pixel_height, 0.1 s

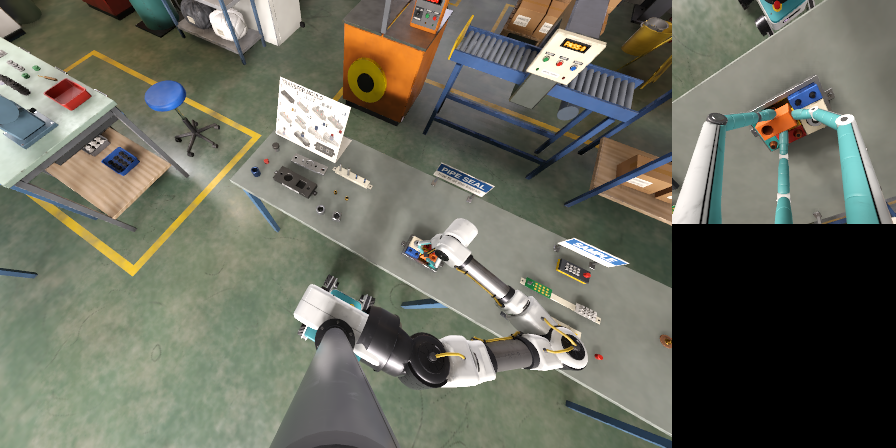R 395 969 233, 1 100 1, 0 -1 100, 27, tips 0 -20 198, 16 10 199, -18 10 199. Base. Camera 1065, -1 93 36, 100 1 0

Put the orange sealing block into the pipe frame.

R425254084500499500485t500513496i484489493m519487492 B500500500
